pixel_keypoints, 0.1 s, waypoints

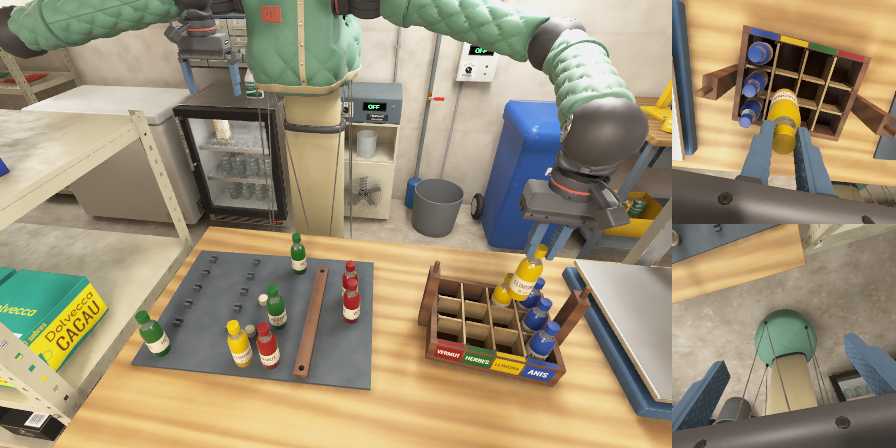R -307 -341 823, 1 78 63, -98 -11 14, 110. L 348 45 554, 0 78 62, -97 -15 20, 20. Base. Camera 643, -1 -78 -62

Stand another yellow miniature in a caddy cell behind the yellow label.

R366217500403300500355296500 L716501580683576567695578574 B500499500
